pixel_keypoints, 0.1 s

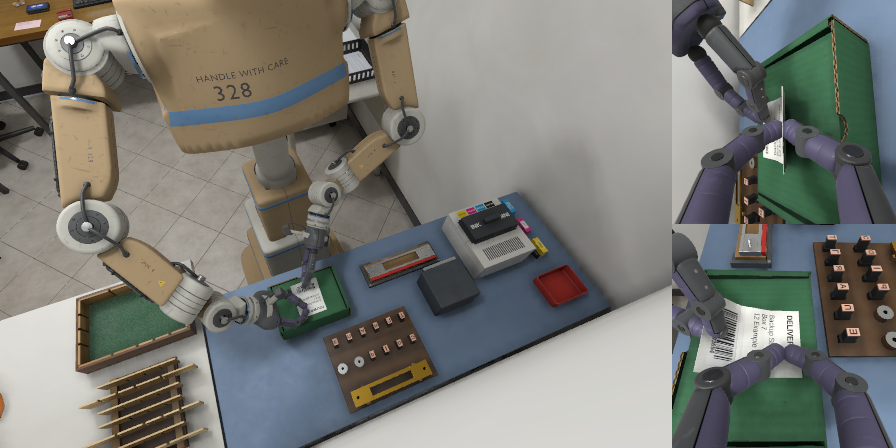R -82 214 866, 70 15 70, 32 81 -49, 0, tips 0 -7 145, 0 7 146. L -81 152 894, -22 97 5, -23 -10 97, 0, tips 0 5 145, 0 -6 146. Base. Camera 941, 0 -52 -85

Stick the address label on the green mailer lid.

R429626509468619508470630509t500503499i500496499 L478519499466583504469587495t500490495i500519490 B500500500
